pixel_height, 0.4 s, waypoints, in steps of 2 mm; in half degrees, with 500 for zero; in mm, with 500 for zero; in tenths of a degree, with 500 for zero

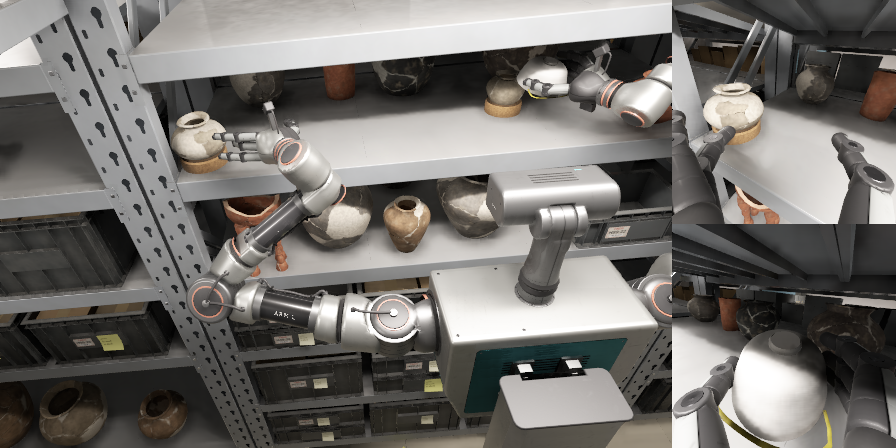R 483 427 1050, -53 -2 85, 84 -17 52, 93, tips 0 -60 145, 23 48 147, 0 50 147, -23 52 147. L -204 450 893, -47 12 87, 88 0 47, 112, tips 0 66 145, 23 -102 129, 0 -64 147, -23 -102 129. Base. Camera 2118, -5 63 77, 100 8 0

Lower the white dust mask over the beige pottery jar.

R521063845500500500485t500504501i500500500m500497500r500497500 L261131834500500500501t500500500i500501500m500500500r500500500 B500500500
